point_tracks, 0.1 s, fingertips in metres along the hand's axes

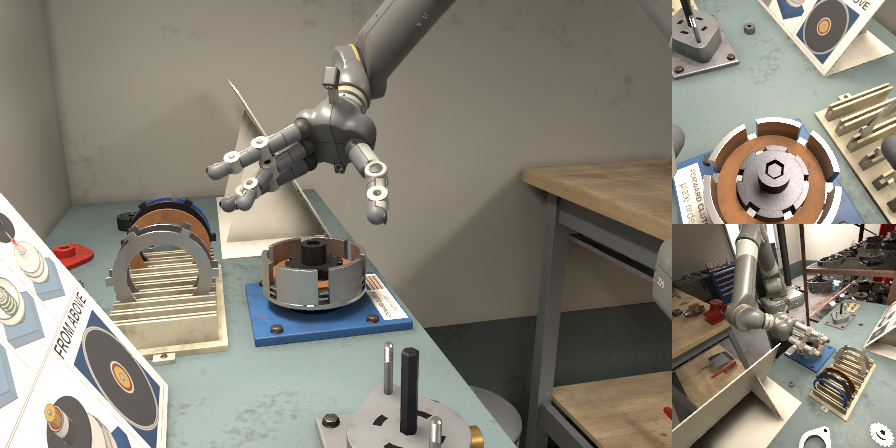R -32 -27 749, -24 74 -62, -96 -10 26, 149, tips 0 -87 176, 30 125 157, 0 85 178, -30 124 158. Base. Camera 332, -2 -96 -29
0: (332.8, 138.7, 0.824)
1: (375.5, 207.8, 0.727)
2: (247.1, 195.8, 0.770)
3 thumb: (0.000, -0.087, 0.176)
4 index: (0.030, 0.125, 0.157)
5 middle: (0.000, 0.085, 0.178)
6 ring: (-0.030, 0.124, 0.158)
base: (0.000, 0.000, 0.000)

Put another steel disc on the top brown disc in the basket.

0: (317.8, 109.5, 0.797)
1: (363.4, 188.3, 0.718)
2: (231.5, 174.3, 0.753)
6 ring: (-0.030, 0.124, 0.157)
base: (0.000, 0.000, 0.001)
